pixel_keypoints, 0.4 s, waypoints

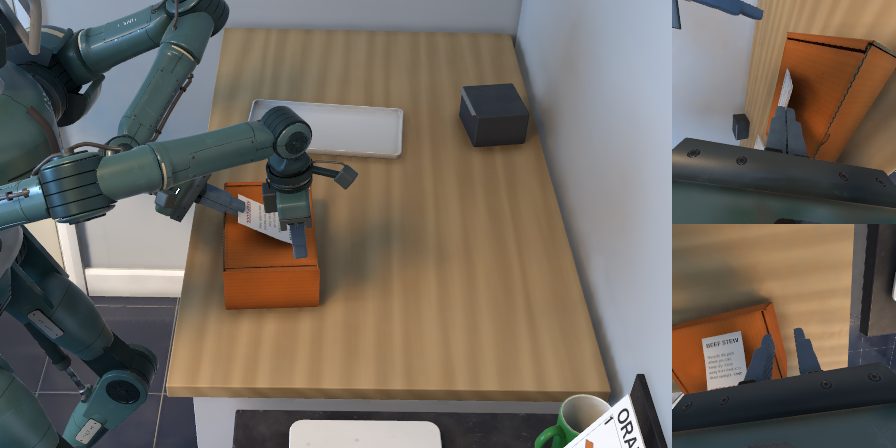R -56 30 1571, 8 77 64, 8 63 -77, 26. L -164 -28 1668, 85 37 38, -52 69 50, 0. Base. Camera 1187, 3 -77 -64

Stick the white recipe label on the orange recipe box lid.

R454389558460464555462489556 L337455514399503514406488512 B500500500
